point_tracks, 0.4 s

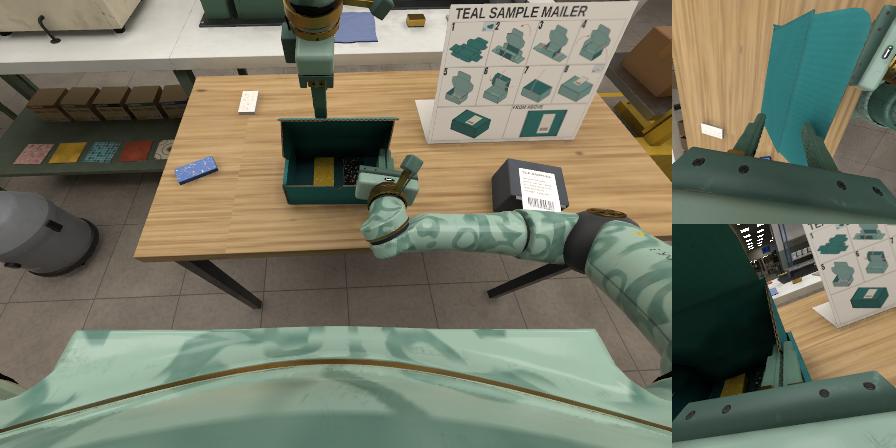R 105 -147 546, 9 -76 64, 99 13 2, 2. L -26 -220 437, 1 29 96, -1 96 -29, 51. Base. Head 0 62. Camera 1378, 0 -47 -88
0: (385.5, 193.5, 0.469)
1: (378.4, 154.4, 0.546)
2: (388.4, 155.9, 0.546)
10: (314.1, 23.2, 0.322)
11: (319.7, 112.9, 0.427)
12: (320.6, 79.7, 0.447)
base: (0.000, 0.000, 0.000)
head: (-0.002, 1.081)

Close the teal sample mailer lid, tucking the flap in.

0: (385.5, 192.5, 0.468)
1: (378.8, 153.9, 0.545)
2: (388.0, 155.2, 0.545)
10: (316.7, 56.0, 0.368)
11: (320.4, 139.6, 0.456)
12: (322.0, 106.1, 0.495)
head: (-0.004, 1.080)
